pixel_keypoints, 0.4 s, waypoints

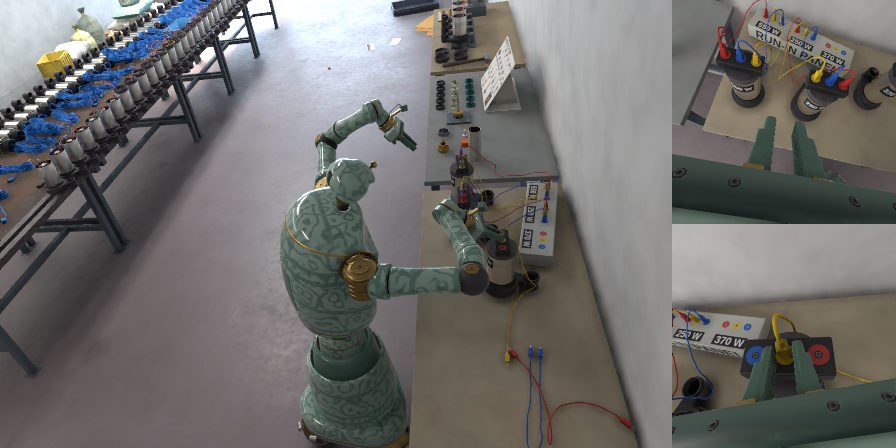R 542 38 1743, 89 35 29, 2 60 -80, 20. L 296 -301 2013, 75 57 33, -13 62 -77, 20. Base. Camera 1428, -17 -78 -61

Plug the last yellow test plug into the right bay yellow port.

R619491487648505487651516487 L553353500 B500500500
